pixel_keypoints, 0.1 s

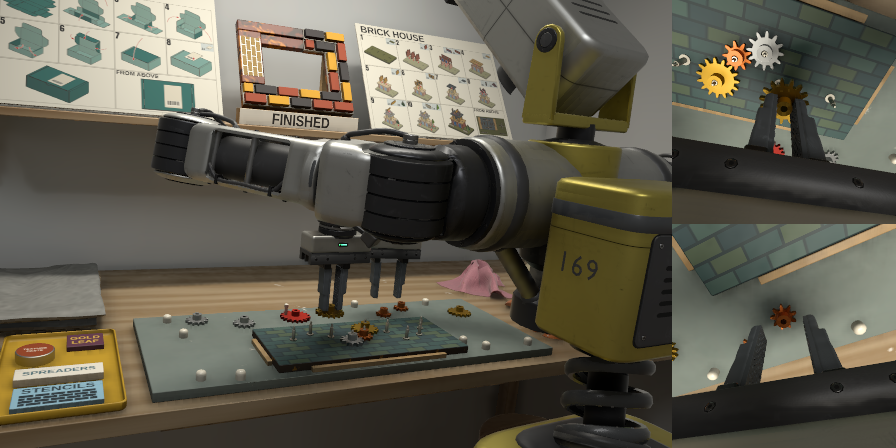R 101 135 1157, -9 98 18, -96 -4 -28, 38. L -9 133 981, -9 98 18, -89 0 -46, 15. Base. Camera 404, 9 -98 -18

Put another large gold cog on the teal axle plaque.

R555515504562602504535602504 L502521504492623507502622501 B500500500
